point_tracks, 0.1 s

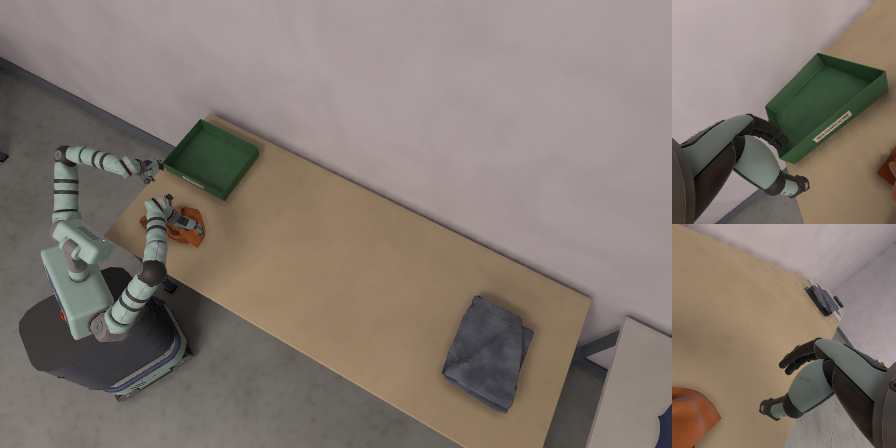R -582 28 1938, -2 45 90, 96 25 -11, 47, tips 12 9 105, 18 70 105, 4 69 105. L -766 -215 2029, -2 45 89, -39 82 -42, 50, tips 13 -8 104, 18 -70 105, 4 -71 105. Base. Camera 2741, 2 -44 -90
0: (184.8, 216.5, 1.831)
1: (185.0, 227.8, 1.942)
2: (200.4, 232.0, 1.935)
3: (0.012, 0.009, 0.105)
4: (0.018, 0.070, 0.105)
5: (0.004, 0.069, 0.105)
10: (146.8, 156.8, 1.922)
11: (151.7, 179.2, 2.015)
12: (160.6, 166.6, 2.044)
13: (0.013, -0.008, 0.104)
14: (0.018, -0.070, 0.105)
15: (0.004, -0.071, 0.105)
base: (0.000, 0.000, 0.000)

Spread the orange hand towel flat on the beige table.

0: (185.4, 216.8, 1.831)
1: (185.4, 228.0, 1.942)
2: (200.8, 232.2, 1.935)
5: (0.004, 0.070, 0.105)
10: (147.2, 157.0, 1.922)
11: (152.1, 179.3, 2.014)
12: (161.0, 166.7, 2.043)
base: (-0.007, 0.019, -0.005)
